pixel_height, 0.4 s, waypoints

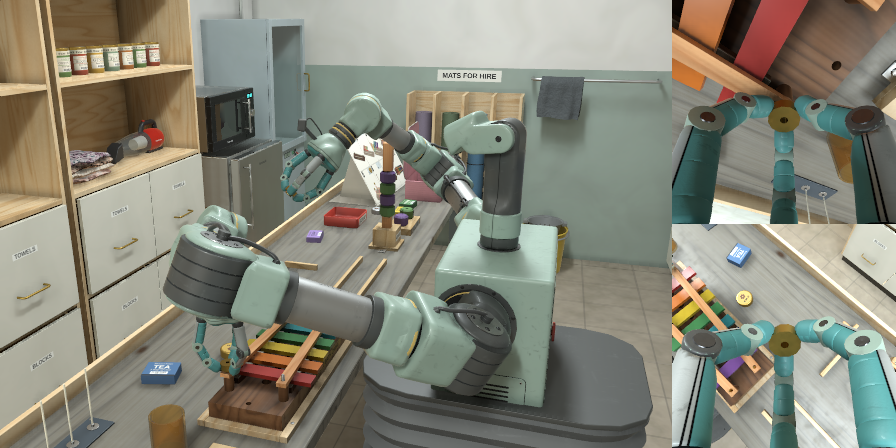R -98 365 1397, -67 67 -33, -9 37 93, 20, tips 0 -18 146, 16 9 145, -15 9 146. L -192 573 1012, 0 100 0, 68 0 -73, 21, tips 0 19 147, 16 -9 146, -16 -9 146. Base. Camera 665, 0 30 95, 100 1 0

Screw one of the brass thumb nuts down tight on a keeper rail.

R291190299500501500485t501510495i486490492m513495494 L227361093500499500508t500504500i503498500m496498501 B500500500
